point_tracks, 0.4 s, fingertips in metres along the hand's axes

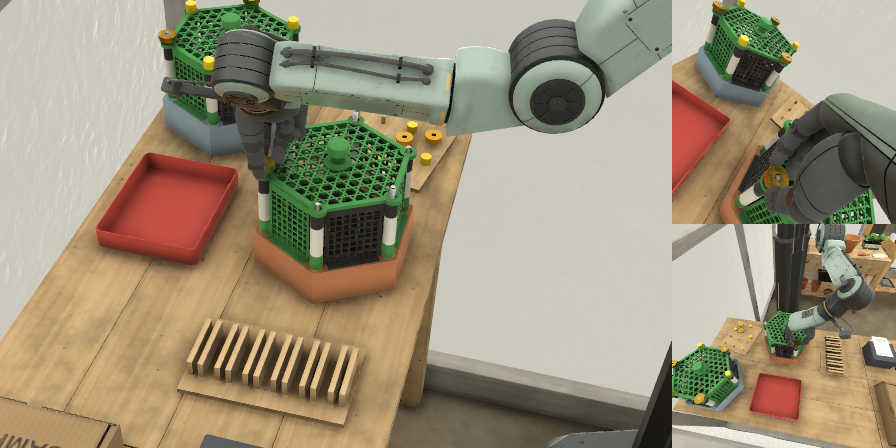R -97 -90 1368, -5 74 67, 28 -64 72, 20, tips 20 35 148, 31 76 150, 8 72 149, -14 52 67. Camera 1038, 3 -75 -67
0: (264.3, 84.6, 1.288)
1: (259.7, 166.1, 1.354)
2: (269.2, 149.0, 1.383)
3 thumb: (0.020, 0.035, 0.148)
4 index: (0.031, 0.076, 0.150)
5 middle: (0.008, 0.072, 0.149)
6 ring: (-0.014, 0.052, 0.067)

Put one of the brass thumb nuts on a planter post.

0: (264.7, 84.9, 1.288)
1: (259.6, 162.3, 1.361)
2: (270.4, 153.2, 1.376)
3 thumb: (0.021, 0.047, 0.145)
4 index: (0.030, 0.070, 0.148)
5 middle: (0.008, 0.067, 0.148)
